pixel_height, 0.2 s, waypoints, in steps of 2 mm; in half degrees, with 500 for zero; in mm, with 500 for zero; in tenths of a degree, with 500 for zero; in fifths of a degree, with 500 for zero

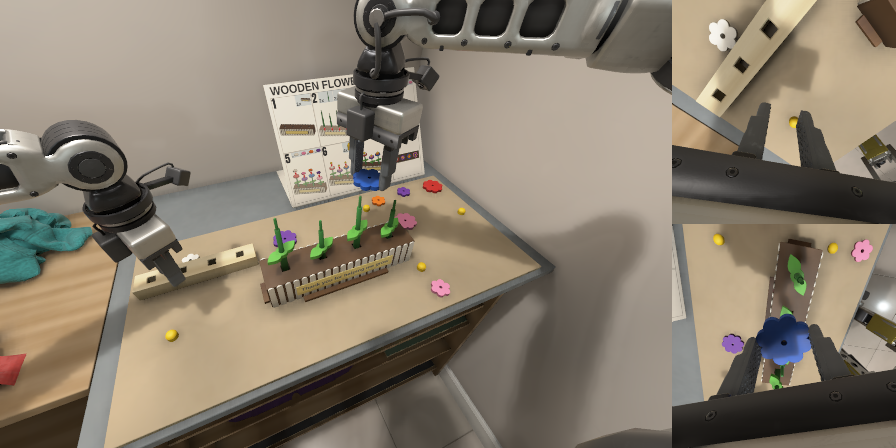R 56 244 370, 0 100 0, 70 0 -71, 49. L -269 354 257, 0 100 0, 78 0 -62, 29. Base. Head -13 44. Camera 1286, 0 69 72, 100 0 0

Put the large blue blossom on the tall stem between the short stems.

R365180518500500500491 L169270466 B500500500 E500500
